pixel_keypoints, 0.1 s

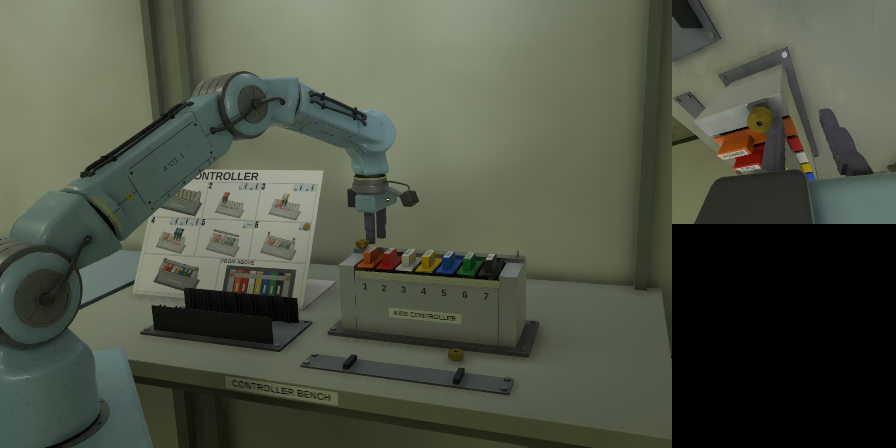R 69 25 1319, 4 97 23, 49 -22 84, 36. Camera 482, -5 -97 -23

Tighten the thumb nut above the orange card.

R534428489529526488542516489
